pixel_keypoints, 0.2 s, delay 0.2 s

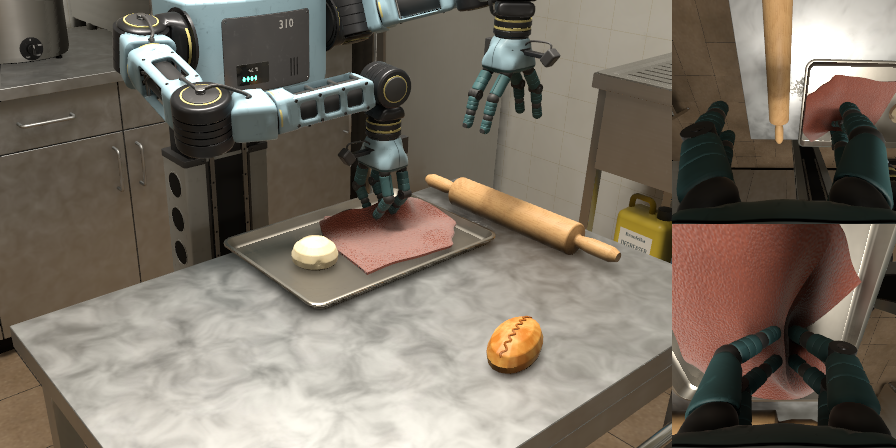R 80 -28 1363, 0 91 42, -62 -33 71, 5, tips 19 -10 130, 19 11 131, -19 12 131, -19 -10 131. L 281 -182 1302, -1 90 43, -78 26 -57, 112, tips 19 66 131, 19 -66 131, -19 -66 131, -19 66 131. Camera 589, 0 -90 -43

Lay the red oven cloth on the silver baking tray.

R546378500552480496537469503t500486504i500512503m500511503r500488503 L672231500639348500690327500
